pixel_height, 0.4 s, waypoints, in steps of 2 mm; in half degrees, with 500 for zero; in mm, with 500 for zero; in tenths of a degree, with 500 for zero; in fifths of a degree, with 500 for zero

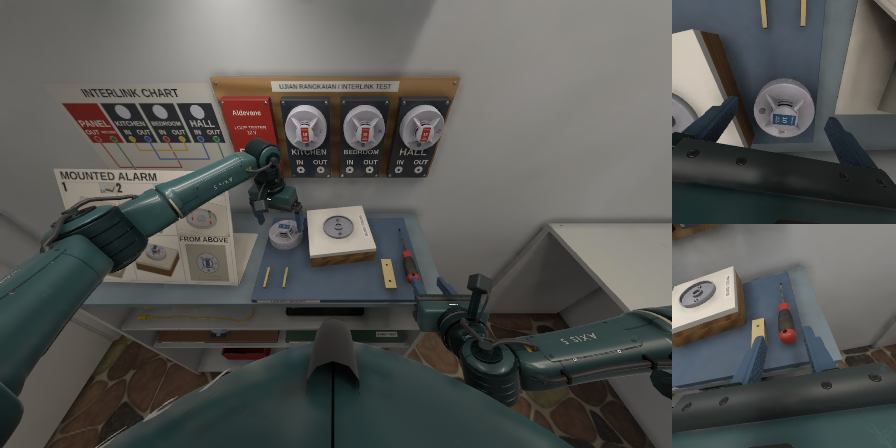R 203 441 256, 1 47 88, 100 -1 -1, 46. L -158 449 451, 1 100 -1, -96 1 26, 110. Base. Head -1 45. Camera 1351, 0 71 71, 100 0 0

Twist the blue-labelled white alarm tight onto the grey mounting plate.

R427282455500500500500 L285231421500511500500 B500500500
